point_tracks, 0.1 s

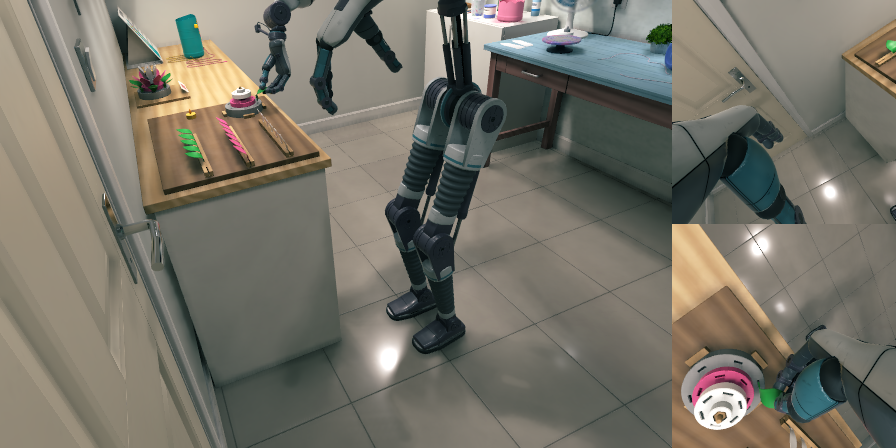R -257 -498 1655, -47 86 -22, 61 49 62, 0, tips 22 49 153, 33 69 155, 9 67 155. L 45 -255 819, 34 70 63, 85 -51 12, 119, tips 22 14 152, 30 -130 154, 6 -130 154. Base. Camera 1398, -7 -83 -56
0: (280.8, 60.7, 1.682)
1: (262.6, 84.4, 1.649)
2: (266.4, 88.1, 1.662)
3: (0.022, 0.049, 0.153)
4: (0.033, 0.069, 0.155)
5: (0.009, 0.067, 0.155)
10: (337.7, 15.6, 0.744)
11: (392.0, 63.3, 0.828)
12: (327.1, 100.0, 0.811)
13: (0.022, 0.014, 0.152)
14: (0.030, -0.130, 0.154)
15: (0.006, -0.130, 0.154)
base: (0.000, 0.000, 0.000)

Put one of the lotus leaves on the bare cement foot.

0: (280.9, 62.0, 1.684)
1: (262.7, 85.7, 1.651)
2: (266.6, 89.4, 1.663)
3: (0.022, 0.054, 0.152)
4: (0.033, 0.067, 0.154)
5: (0.009, 0.066, 0.154)
10: (337.6, 15.9, 0.745)
11: (391.9, 63.4, 0.828)
12: (327.1, 100.2, 0.811)
